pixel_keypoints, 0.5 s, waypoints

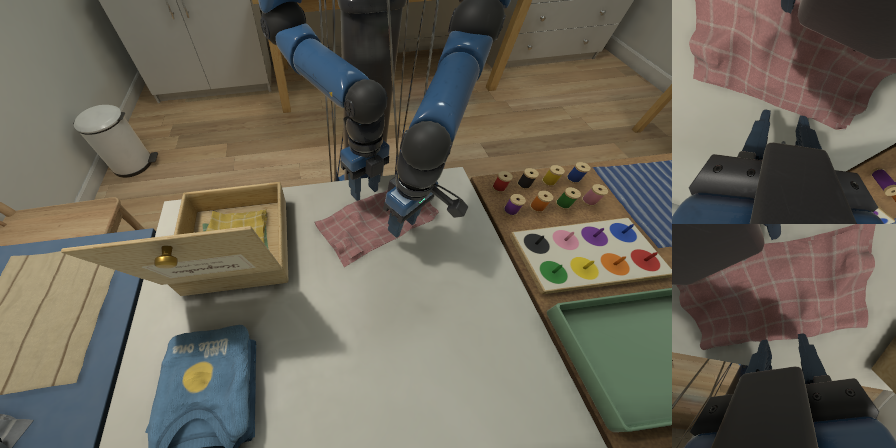R 68 -83 737, 6 62 78, -86 43 -28, 40. L 144 -1 675, 1 55 84, 76 -55 35, 39. Base. Camera 609, -4 -58 -81

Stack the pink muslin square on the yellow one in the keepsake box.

R529387503540438505517455503 L571449502573491500548511504 B500500500
